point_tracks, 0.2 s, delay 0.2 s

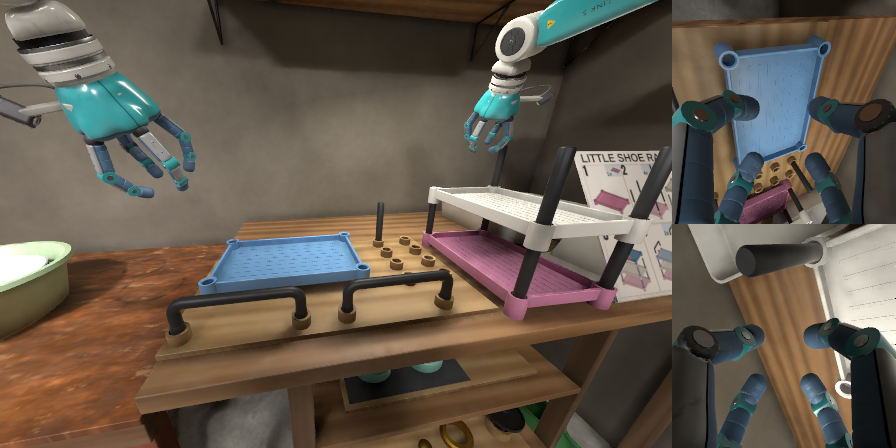R 374 -204 574, 11 66 75, -82 48 -30, 41, tips 0 -27 123, 27 0 123, 0 27 123, -28 0 123. L -246 -69 326, 9 65 75, -85 -35 40, 50, tips 0 31 123, 32 0 123, 0 -31 124, -32 0 123. Base. Head -21 20. Camera 280, 0 -94 -34
0: (501.5, 92.0, 0.484)
1: (488.1, 138.8, 0.583)
2: (473.2, 147.8, 0.565)
3: (0.000, -0.027, 0.123)
4: (0.027, 0.000, 0.123)
5: (0.000, 0.027, 0.123)
6: (-0.028, 0.000, 0.123)
10: (90.6, 82.9, 0.235)
11: (153.4, 169.6, 0.340)
12: (179.5, 182.0, 0.312)
13: (0.000, 0.031, 0.123)
14: (0.032, 0.000, 0.123)
15: (0.000, -0.031, 0.124)
16: (-0.032, 0.000, 0.123)
base: (0.000, 0.000, 0.000)
head: (-0.367, 0.343)

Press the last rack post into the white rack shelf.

0: (460.2, 112.0, 0.478)
1: (451.5, 152.4, 0.584)
2: (436.0, 163.3, 0.566)
3: (0.000, -0.028, 0.123)
4: (0.028, 0.000, 0.123)
10: (90.6, 82.9, 0.235)
11: (153.4, 169.5, 0.340)
12: (179.6, 182.0, 0.312)
head: (-0.365, 0.343)
